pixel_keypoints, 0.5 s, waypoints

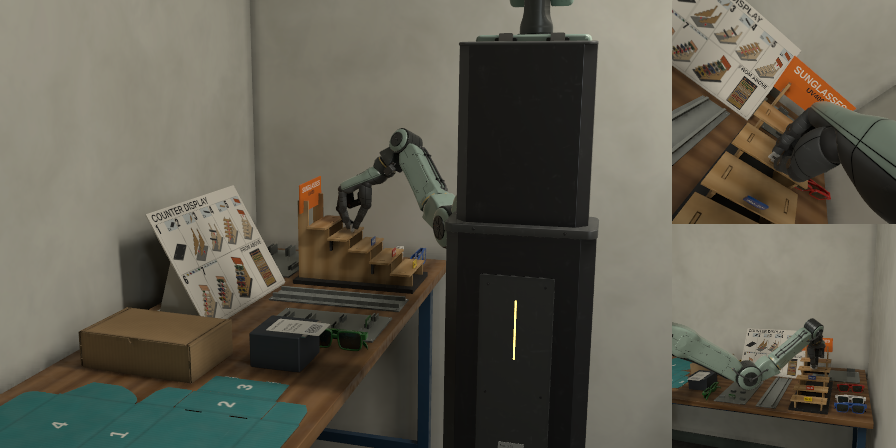R 46 -4 2351, -8 97 24, -94 -15 31, 0, tips 20 47 148, 31 63 150, 9 64 149, -13 52 68. Base. Camera 656, -1 -98 -21

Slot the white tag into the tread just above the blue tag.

R519438501519503501512501501t502523491i497488495m498489494r500500500 B500500500
